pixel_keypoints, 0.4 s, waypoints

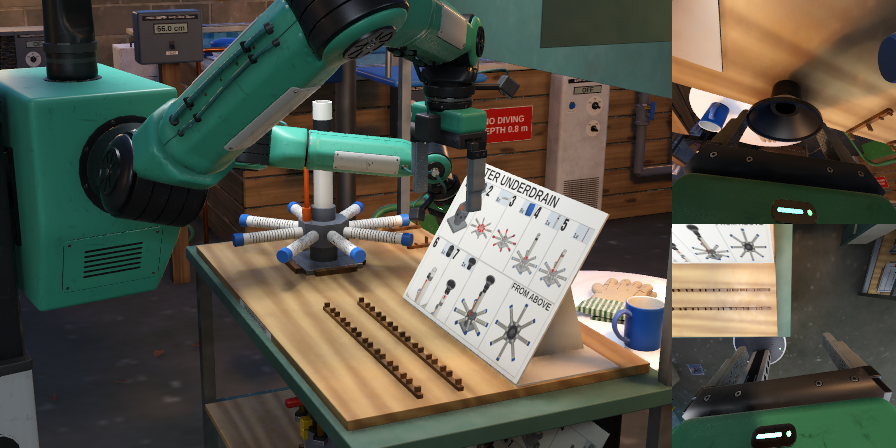R 152 -43 1370, 0 96 28, 52 24 -82, 110. L 271 37 2063, 39 77 50, -55 -24 80, 97. Base. Camera 698, -1 -96 -28

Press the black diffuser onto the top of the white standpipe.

R610324501581438501637468501 L609440497612498495646518498 B500500500
